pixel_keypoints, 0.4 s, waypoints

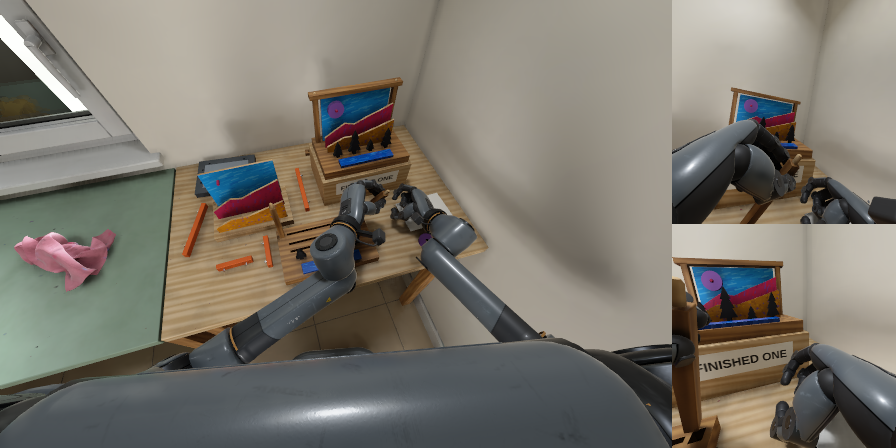R 172 -57 736, -60 9 79, 30 -89 33, 11, tips 18 27 108, 26 65 109, 6 44 75, -13 41 66. L 108 -67 609, 70 -11 70, 29 95 -14, 8, tips 16 -35 124, 25 -60 125, 6 -59 124, -14 -43 56. Base. Head -4 57. Camera 637, 0 -54 -84

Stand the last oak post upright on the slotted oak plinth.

R592461500555480498557463502t500500500i500501500m500500500r500500500 L509463514543467512541456510t504474489i499516493m500512494r500500500 B500500500
